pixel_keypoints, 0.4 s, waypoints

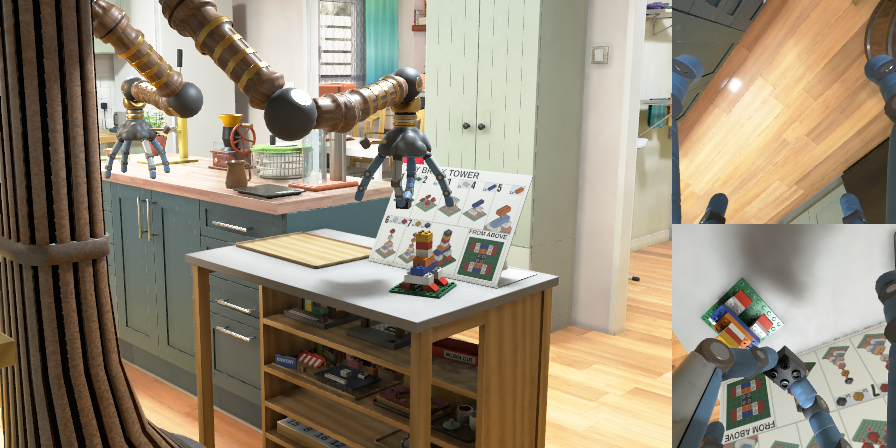R 169 -63 2000, 0 98 19, 37 -18 91, 25, tips 0 -22 178, 119 0 176, 0 23 178, -116 0 177. L -683 -182 2768, 0 98 19, 64 14 -76, 195, tips 0 110 179, 110 0 179, 0 -110 179, -110 0 179. Base. Camera 529, 0 -98 -19

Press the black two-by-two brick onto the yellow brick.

R587403463585479467589476460t500517491i500500500m500475486r500500500 L301368500 B500500500
